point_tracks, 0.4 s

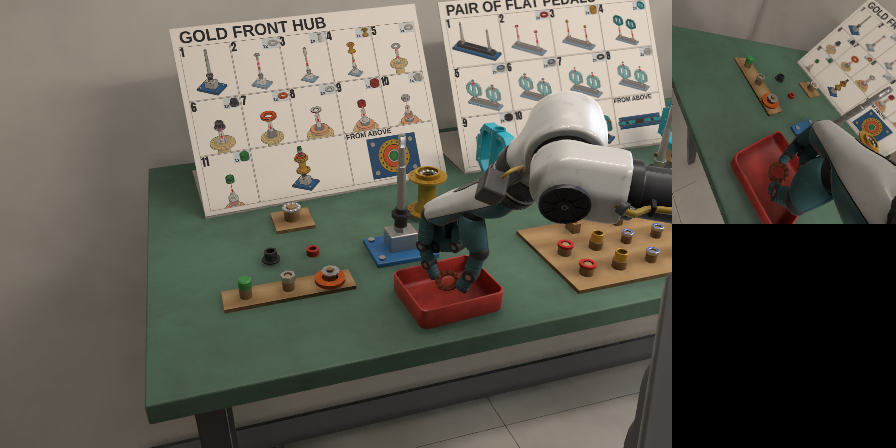R 136 62 737, 0 89 45, -73 -31 60, 14, tips 15 26 124, 16 66 125, 7 45 62, -10 43 56, -22 42 51. Base. Camera 458, -4 -87 -50
0: (456.6, 182.9, 0.683)
1: (459.5, 279.6, 0.726)
2: (435.3, 269.3, 0.747)
3: (0.015, 0.026, 0.124)
4: (0.016, 0.066, 0.125)
5: (0.007, 0.045, 0.062)
6: (-0.010, 0.043, 0.056)
7: (-0.022, 0.042, 0.051)
base: (0.000, 0.000, 0.000)

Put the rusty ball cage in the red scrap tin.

0: (452.7, 196.8, 0.691)
1: (451.4, 289.1, 0.739)
2: (436.4, 283.8, 0.750)
3: (0.016, 0.036, 0.122)
4: (0.016, 0.057, 0.123)
5: (0.007, 0.045, 0.063)
6: (-0.010, 0.044, 0.055)
7: (-0.021, 0.041, 0.051)
